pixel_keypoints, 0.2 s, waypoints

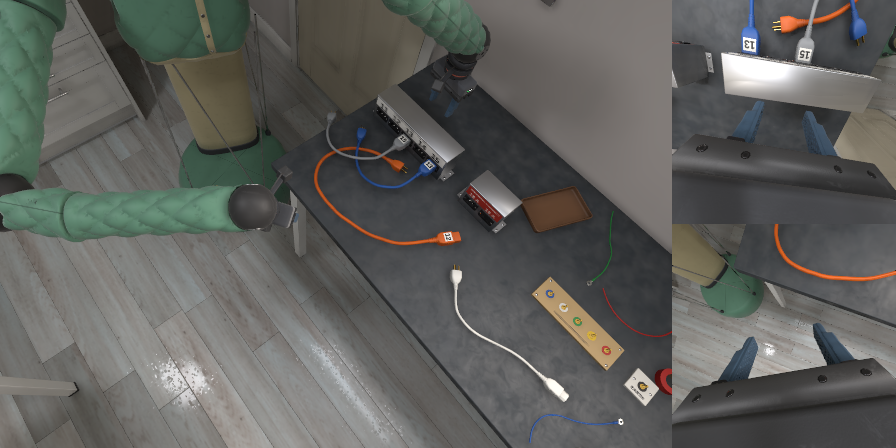R -138 -30 960, 7 0 100, 95 32 -7, 78. L 287 -325 1102, -7 40 91, -57 -77 30, 54. Base. Camera 1053, 6 -40 -91

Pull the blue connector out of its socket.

R453468531449459527483479525 L617279517593313515612340516 B500500500
